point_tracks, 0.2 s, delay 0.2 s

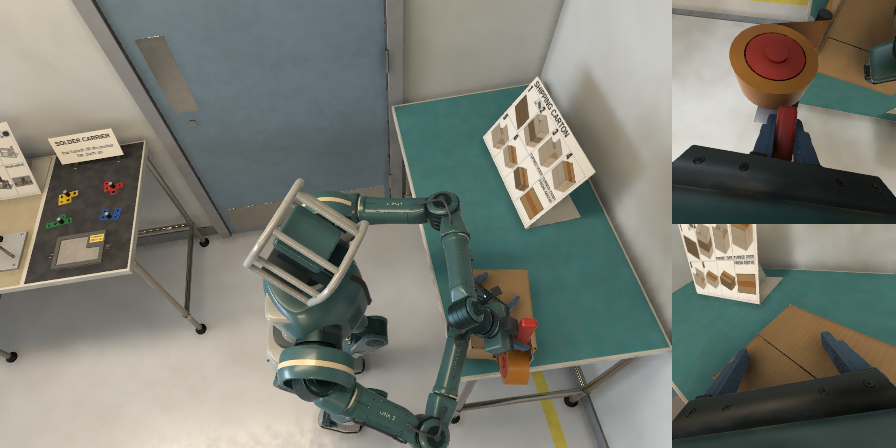R 478 187 1415, 68 -31 66, 69 57 -44, 99. L 448 280 1166, 78 40 48, 8 -83 56, 22. Base. Camera 1468, -11 -52 -85
0: (478.5, 304.1, 1.336)
1: (481.8, 274.2, 1.442)
2: (516.0, 300.0, 1.389)
10: (489.6, 324.8, 1.109)
11: (520.0, 331.3, 1.178)
12: (522.4, 348.0, 1.154)
base: (0.000, 0.000, 0.000)

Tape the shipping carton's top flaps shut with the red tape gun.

0: (478.7, 305.1, 1.344)
1: (481.6, 276.4, 1.452)
2: (515.4, 302.2, 1.398)
10: (490.5, 306.0, 1.111)
11: (521.5, 317.9, 1.173)
12: (522.8, 326.2, 1.161)
